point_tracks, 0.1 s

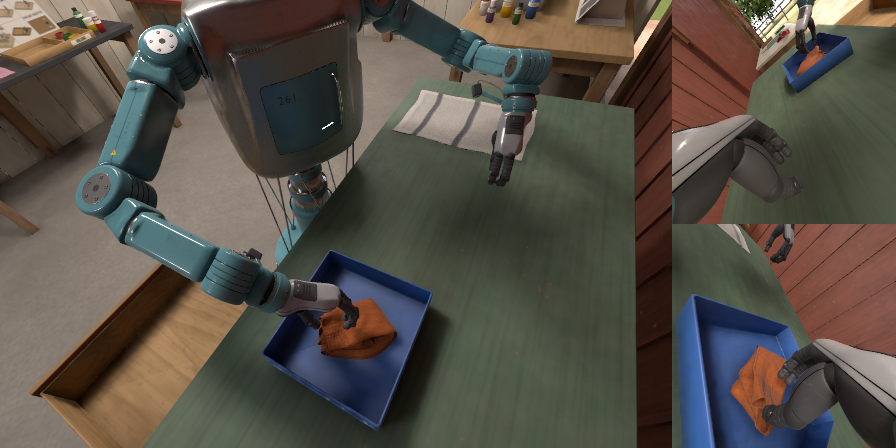R -10 185 587, 23 71 66, 97 -20 -12, 43, tips 15 18 124, 21 76 125, 4 76 126. L 370 -120 724, 10 63 77, 24 -77 59, 32, tips 15 -23 124, 21 -70 125, 4 -70 125. Base. Camera 1437, -10 -63 -77
0: (311.9, 283.4, 0.508)
1: (313.8, 322.9, 0.591)
2: (345.8, 317.5, 0.583)
3: (0.015, 0.018, 0.124)
4: (0.021, 0.076, 0.125)
5: (0.004, 0.076, 0.126)
10: (509.9, 127.7, 0.631)
11: (492.0, 164.7, 0.739)
12: (493.3, 179.6, 0.708)
13: (0.015, -0.023, 0.124)
14: (0.021, -0.070, 0.125)
15: (0.004, -0.070, 0.125)
base: (0.000, 0.000, 0.000)

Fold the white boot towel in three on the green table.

0: (309.3, 274.6, 0.484)
1: (311.6, 316.8, 0.568)
2: (344.8, 311.2, 0.560)
5: (0.004, 0.076, 0.125)
10: (509.9, 127.7, 0.631)
11: (492.0, 164.7, 0.739)
12: (493.4, 179.6, 0.708)
